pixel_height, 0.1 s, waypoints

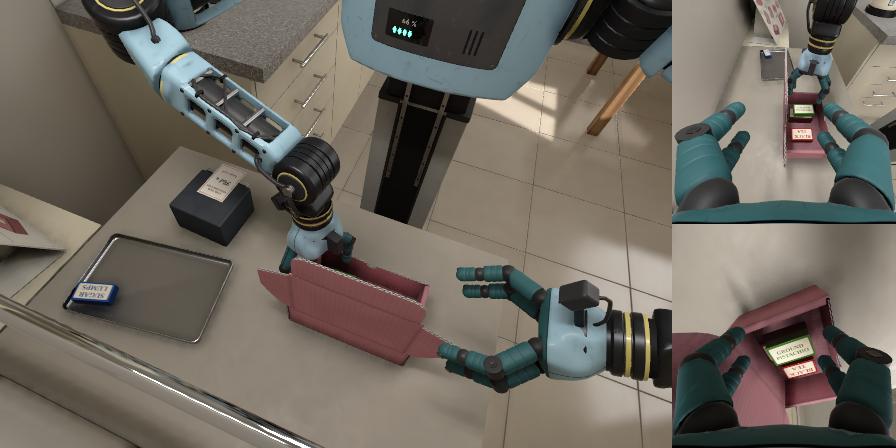R 2 569 312, 10 99 -9, 68 0 73, 80, tips 19 -48 131, 19 48 131, -19 48 131, -19 -48 131. L 168 404 161, -80 50 34, 37 -3 93, 80, tips 19 48 131, 19 -48 131, -19 -48 131, -19 48 131. Base. Camera 666, 4 81 58, 100 -5 0

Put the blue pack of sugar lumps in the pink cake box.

R315265097500507500495t500506500i500494500m500494500r500505500 L462318262500500500501t500500499i500500500m500500500r500500500 B500500500
